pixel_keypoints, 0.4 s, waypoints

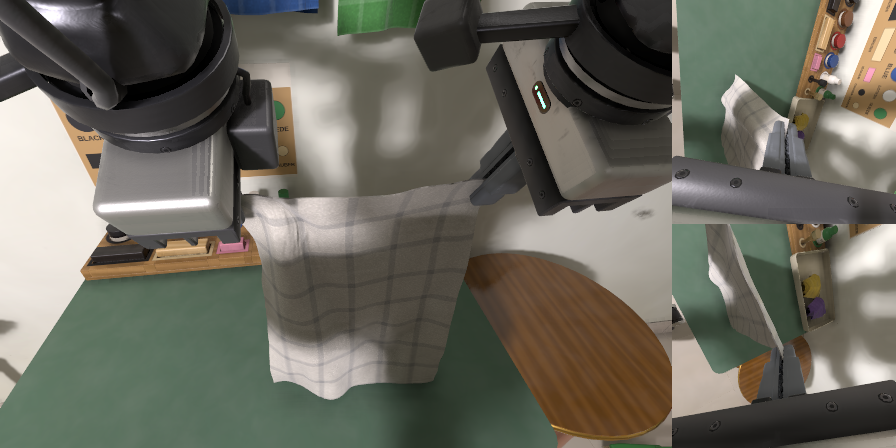R 127 -31 274, -6 36 93, -11 -93 35, 2. L -84 -14 254, -8 36 93, -10 -93 35, 2. Base. Head -10 37. Camera 1265, 0 -80 -60

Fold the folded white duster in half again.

R747301561645473534637432539 L338326566396456540396500535 B500500500
